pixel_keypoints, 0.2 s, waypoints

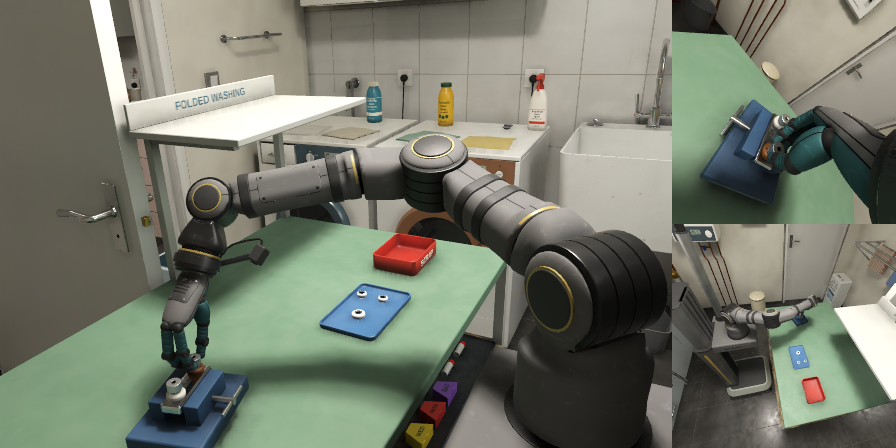R -199 184 742, 6 92 39, -44 37 -82, 12, tips 14 26 104, 20 51 106, 5 50 105. Base. Camera 512, -6 -93 -36

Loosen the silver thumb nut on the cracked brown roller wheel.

R343582502360691493356703503t498502499i500498499m500499500 B500500500
